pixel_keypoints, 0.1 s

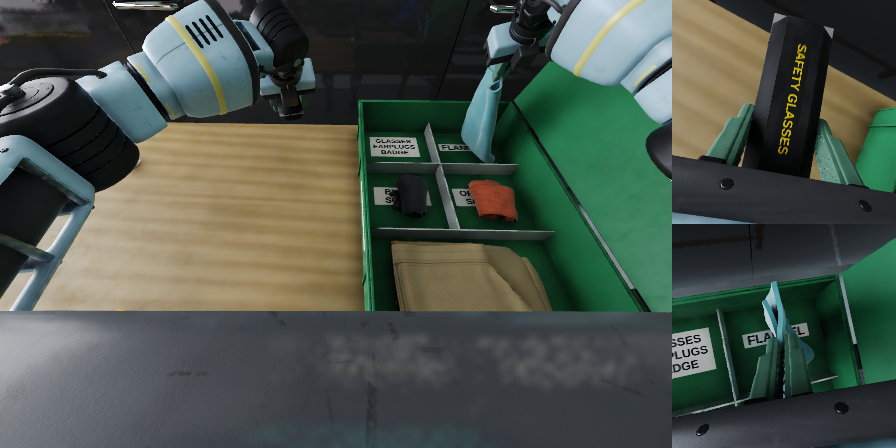R 376 -343 549, 24 8 97, 97 -12 -23, 4. L -114 -292 583, -12 0 99, 97 -20 12, 55. Base. Head 0 58. Camera 518, 0 -53 -85

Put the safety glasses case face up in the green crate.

R676221528647286521655284525 L448273500467316499439323500 B500500500
